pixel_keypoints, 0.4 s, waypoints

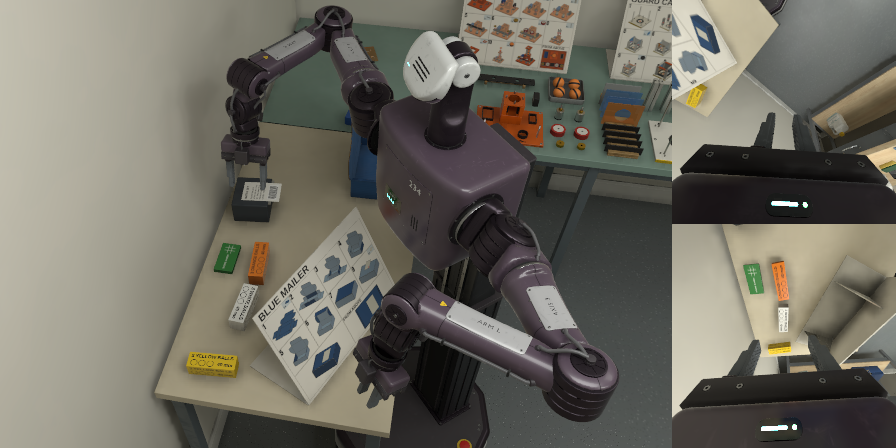R -221 -103 1674, -4 81 58, 99 12 -10, 68. L 62 329 1293, -21 72 66, 50 66 -56, 24. Base. Camera 2382, 0 -65 -76

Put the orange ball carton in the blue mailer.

R416439579402492575433497576 L547699500 B500500500
